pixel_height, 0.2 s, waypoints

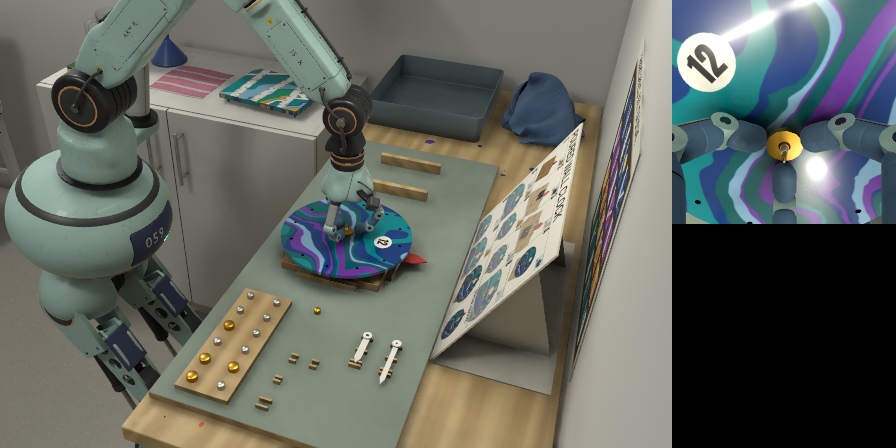R 32 777 1071, 1 100 0, -100 1 2, 27, tips 0 -22 132, 19 11 132, -18 11 132. Base. Camera 836, 1 58 82, 100 -2 0

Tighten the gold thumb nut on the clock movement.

R346231059500496500501t500500500i500500500m499500500 B500500500
